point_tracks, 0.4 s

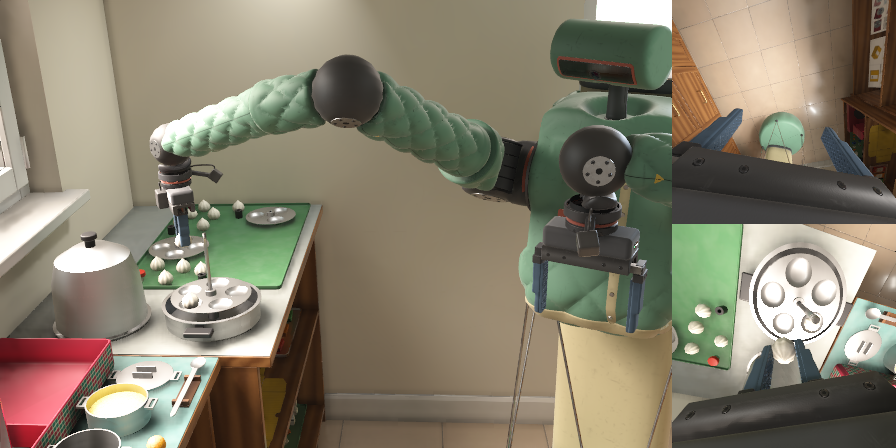R -331 29 1731, 5 93 36, 38 32 -87, 30. L 330 116 1061, 5 93 36, -84 -16 52, 110. Base. Camera 830, -5 -93 -36
0: (175.6, 183.8, 1.688)
1: (179.8, 232.7, 1.753)
2: (184.7, 240.4, 1.709)
10: (590.1, 226.6, 1.017)
11: (536.4, 300.4, 1.095)
12: (634.7, 321.6, 1.027)
base: (0.000, 0.000, 0.000)

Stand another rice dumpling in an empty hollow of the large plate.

0: (180.4, 220.9, 1.719)
1: (184.3, 267.7, 1.783)
2: (189.1, 275.9, 1.740)
10: (589.5, 226.3, 1.017)
11: (536.0, 300.1, 1.095)
12: (634.2, 321.3, 1.027)
